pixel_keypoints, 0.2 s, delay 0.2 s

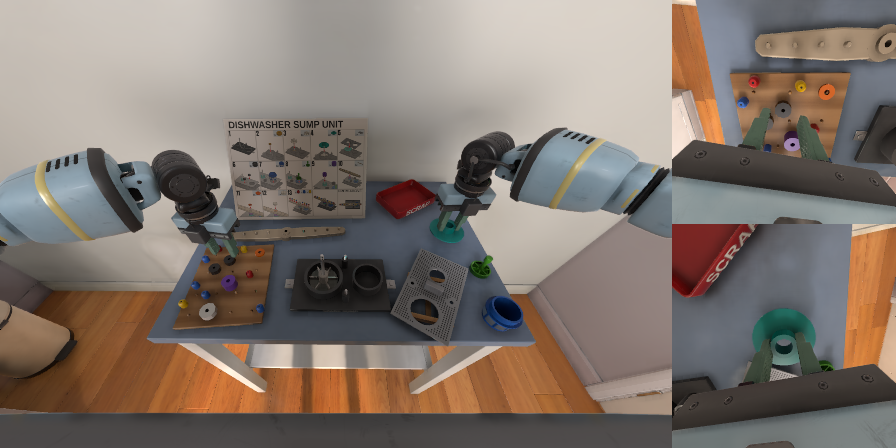R 300 4 594, 0 69 72, 100 -3 3, 32. L -267 62 535, 1 69 72, 99 12 -12, 39. Base. Head 0 46. Camera 488, 0 -69 -72

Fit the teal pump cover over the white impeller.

R602443398578503414595502413 L366483500 E500500
